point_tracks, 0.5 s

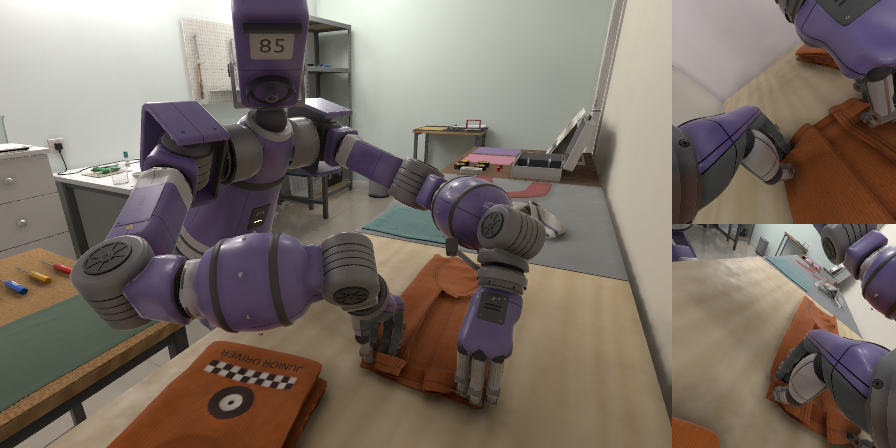R 59 202 610, 3 94 34, 50 -31 81, 12, tips 15 31 124, 22 57 126, 4 60 125, -13 58 122. L 190 226 536, 2 94 34, 50 -30 81, 16, tips 15 -30 124, 21 -61 126, 4 -60 125, -13 -58 122. Base. Camera 418, -2 -94 -34
0: (372.4, 282.9, 0.569)
1: (367.7, 355.1, 0.597)
2: (376.1, 343.5, 0.623)
3: (0.015, 0.031, 0.124)
4: (0.022, 0.057, 0.126)
5: (0.004, 0.060, 0.125)
6: (-0.013, 0.058, 0.122)
10: (479.3, 309.4, 0.495)
11: (472.9, 375.1, 0.550)
12: (467.5, 391.6, 0.521)
13: (0.015, -0.030, 0.124)
14: (0.021, -0.061, 0.126)
15: (0.004, -0.060, 0.125)
16: (-0.013, -0.058, 0.122)
base: (0.000, 0.000, 0.000)

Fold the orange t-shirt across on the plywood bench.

0: (374.1, 282.9, 0.575)
1: (370.7, 352.1, 0.608)
2: (375.9, 345.0, 0.625)
3: (0.015, 0.035, 0.125)
4: (0.021, 0.047, 0.125)
5: (0.004, 0.050, 0.125)
6: (-0.013, 0.047, 0.122)
10: (480.4, 309.8, 0.503)
11: (473.0, 377.6, 0.552)
12: (470.0, 386.6, 0.536)
13: (0.015, -0.037, 0.124)
14: (0.021, -0.050, 0.125)
15: (0.004, -0.051, 0.125)
16: (-0.013, -0.047, 0.121)
